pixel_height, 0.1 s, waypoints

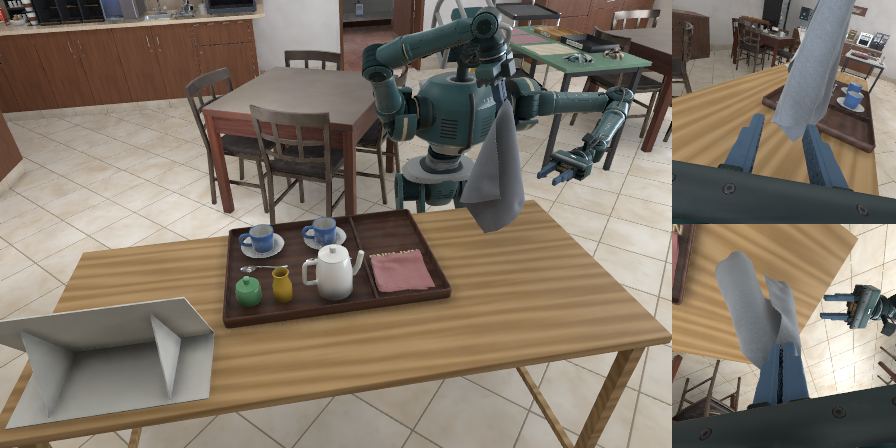R 412 410 1136, 32 95 -4, 65 -18 74, 2. L 600 649 1174, -84 14 -53, -54 0 84, 40. Base. Camera 863, -2 56 83, 100 4 0

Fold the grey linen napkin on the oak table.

R501103453500486500502 L548176218500501500500 B500499500
